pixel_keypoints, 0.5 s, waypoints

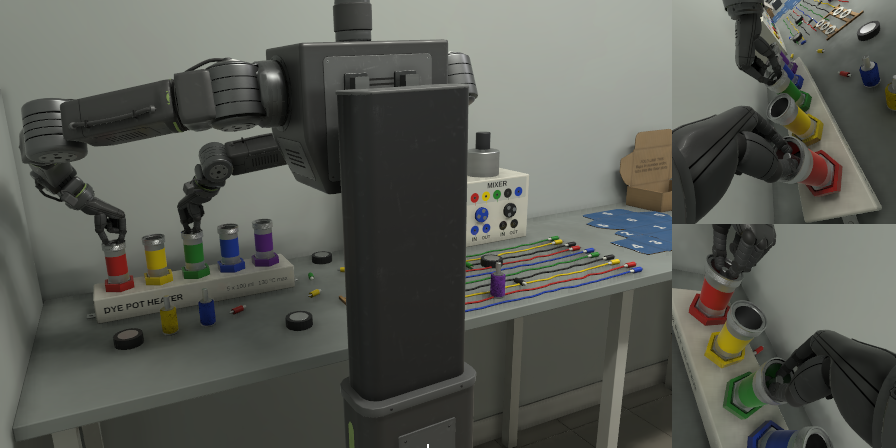R -347 21 1339, 4 96 27, -79 -13 59, 2, tips 14 29 104, 13 49 106, 5 38 53, -9 36 47, -18 35 43. L -509 46 1273, 4 96 27, -79 19 -58, 2, tips 13 -29 105, 13 -49 105, 5 -38 53, -9 -36 47, -18 -36 43. Base. Camera 528, -4 -96 -27

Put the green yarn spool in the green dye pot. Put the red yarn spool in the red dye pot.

R351439499360513498353510501t500495500i499504499m500500500r501499501l501499501 L271452500272530498285526501t500505500i499495500m500501500r501501501l500500500 B500500499
